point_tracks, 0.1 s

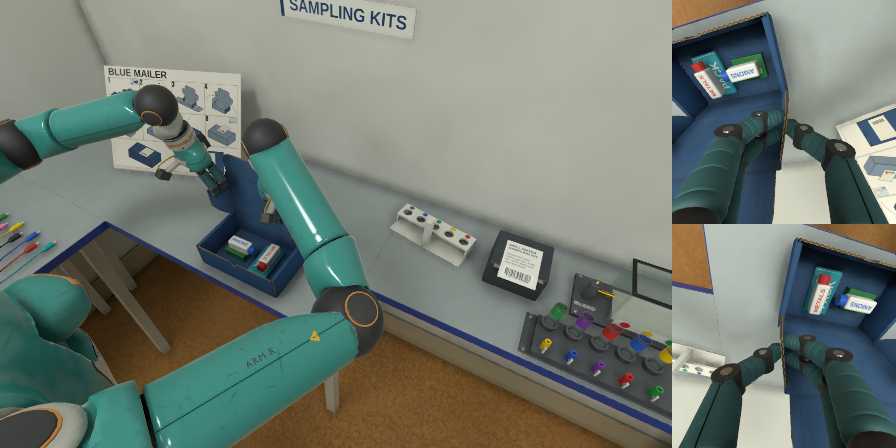R -91 -13 781, 8 49 87, -97 -16 18, 0, tips 0 -8 145, 12 6 145, -12 6 147. L -277 -86 856, 18 53 83, -71 -51 49, 0, tips 0 7 145, 12 -6 145, -12 -8 146. Base. Camera 724, -1 -69 -72
0: (279.8, 183.7, 0.677)
1: (296.2, 217.7, 0.780)
2: (287.1, 216.3, 0.783)
3: (0.000, -0.008, 0.145)
4: (0.012, 0.006, 0.145)
5: (-0.012, 0.006, 0.147)
10: (188.3, 149.5, 0.757)
11: (212.5, 183.7, 0.861)
12: (217.3, 187.7, 0.851)
13: (0.000, 0.007, 0.145)
14: (0.012, -0.006, 0.145)
15: (-0.012, -0.008, 0.146)
base: (0.000, 0.000, 0.000)

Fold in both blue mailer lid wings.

0: (270.6, 185.5, 0.678)
1: (291.1, 219.2, 0.779)
2: (283.0, 216.2, 0.785)
3: (0.000, 0.015, 0.132)
4: (0.012, -0.009, 0.138)
5: (-0.012, -0.013, 0.137)
10: (190.3, 154.9, 0.748)
11: (213.3, 187.1, 0.855)
12: (219.6, 190.1, 0.847)
13: (0.000, -0.016, 0.132)
14: (0.012, 0.009, 0.138)
15: (-0.012, 0.010, 0.137)
